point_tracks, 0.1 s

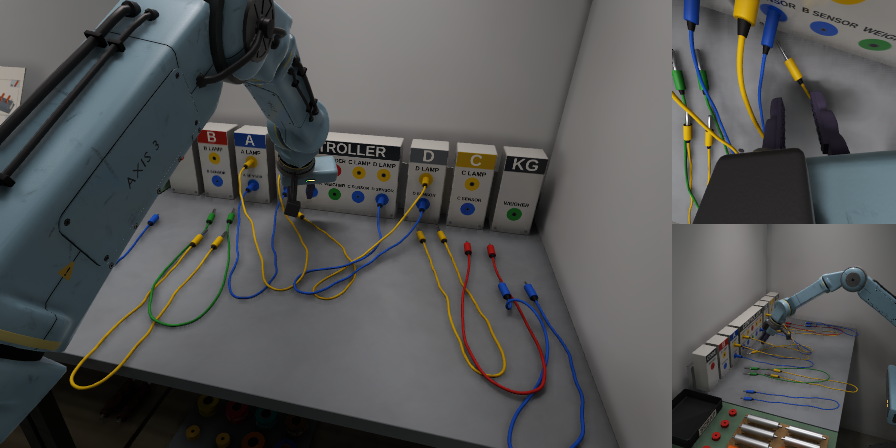R -85 -60 844, -13 52 84, 97 -11 22, 26. Base. Camera 1238, 1 -88 -47
0: (295.5, 153.3, 0.743)
1: (281.0, 194.1, 0.839)
2: (304.0, 191.8, 0.849)
base: (0.000, 0.000, 0.000)

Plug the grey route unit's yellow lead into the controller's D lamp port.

0: (294.5, 157.8, 0.753)
1: (281.0, 197.4, 0.850)
2: (303.7, 195.4, 0.859)
